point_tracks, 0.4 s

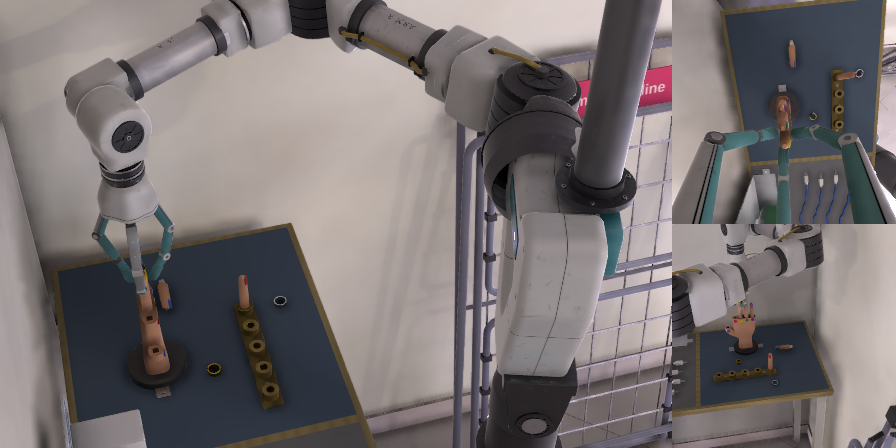R -292 83 1592, 0 74 67, 94 22 -24, 22, tips 0 -17 199, 15 9 199, -16 8 200. Base. Camera 1357, 0 -73 -68
0: (130.5, 218.8, 1.511)
1: (128.1, 274.7, 1.597)
2: (153.3, 281.3, 1.587)
3: (0.000, -0.017, 0.199)
4: (0.015, 0.009, 0.199)
5: (-0.016, 0.008, 0.200)
base: (0.000, 0.000, 0.000)

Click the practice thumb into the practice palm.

0: (144.9, 180.5, 1.535)
1: (138.1, 235.2, 1.624)
2: (171.0, 246.5, 1.606)
3: (0.000, -0.026, 0.199)
4: (0.022, 0.013, 0.200)
5: (-0.022, 0.013, 0.200)
